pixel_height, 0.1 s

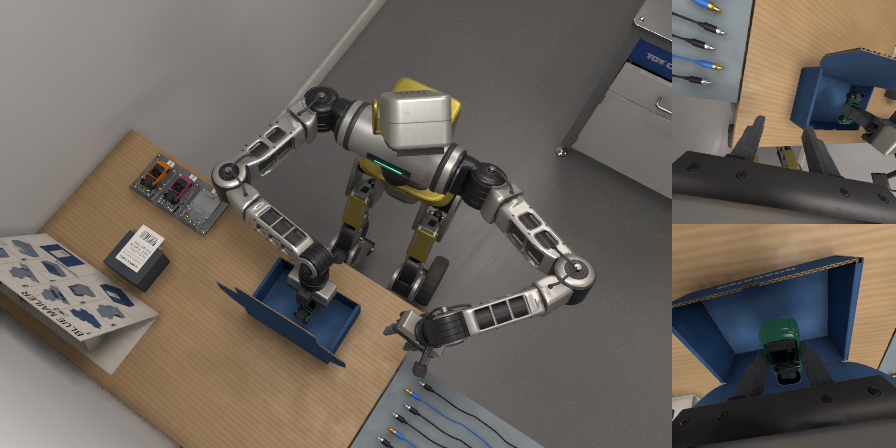R -108 1492 401, -14 97 -21, 85 0 -53, 42. L 104 1424 301, -44 89 9, -75 -42 50, 50. Base. Camera 1615, -3 92 38, 100 3 0

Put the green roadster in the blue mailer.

R321312120499500500494 L397338191500500500500 B500500500
